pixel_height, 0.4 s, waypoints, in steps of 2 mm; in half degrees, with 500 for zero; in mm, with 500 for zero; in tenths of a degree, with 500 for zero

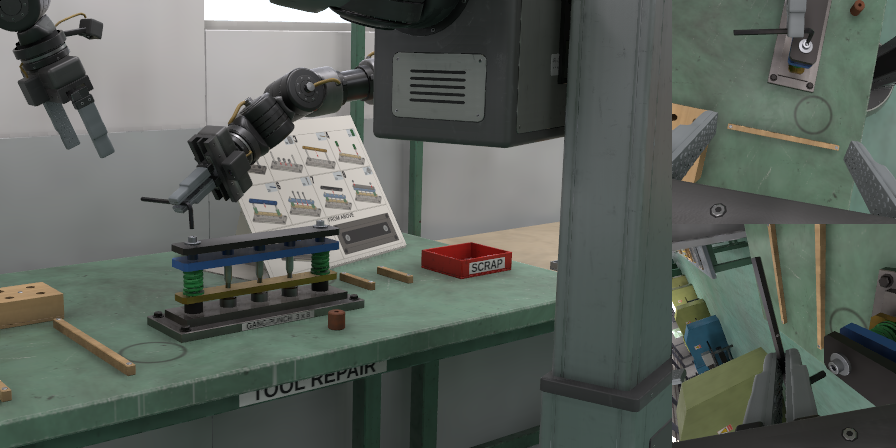R -227 244 1442, -55 50 -67, 33 87 37, 5. L -340 149 1352, 33 91 24, 59 0 -81, 110. Base. Camera 1293, 0 19 98, 100 -1 0

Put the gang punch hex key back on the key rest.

R263184531541475498495 L086142572
